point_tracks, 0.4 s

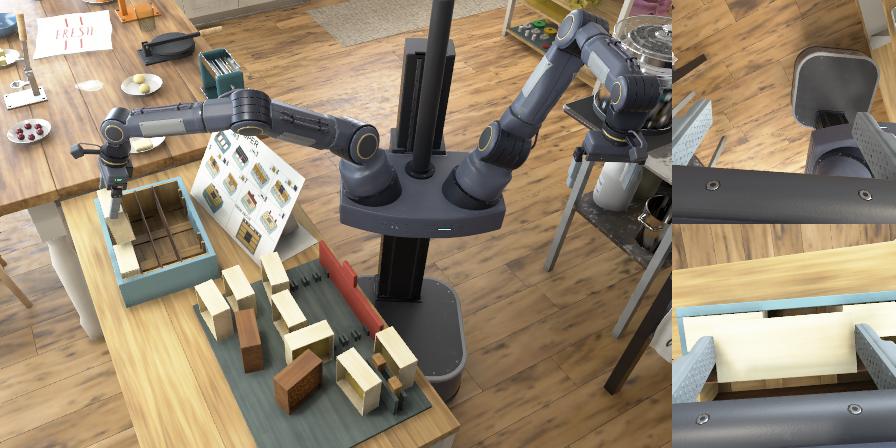R -580 -63 1581, -32 75 58, -43 -66 61, 107. L 568 -90 1340, -2 72 70, -100 -4 1, 110. Base. Camera 1314, 2 -72 -70
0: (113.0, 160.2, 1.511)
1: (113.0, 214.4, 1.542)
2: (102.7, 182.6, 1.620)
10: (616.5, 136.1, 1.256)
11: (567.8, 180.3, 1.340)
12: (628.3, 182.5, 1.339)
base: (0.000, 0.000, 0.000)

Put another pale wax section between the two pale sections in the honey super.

0: (107.2, 159.6, 1.534)
1: (106.6, 211.8, 1.568)
2: (97.5, 182.7, 1.640)
10: (616.5, 136.2, 1.256)
11: (567.8, 180.3, 1.340)
12: (628.2, 182.5, 1.339)
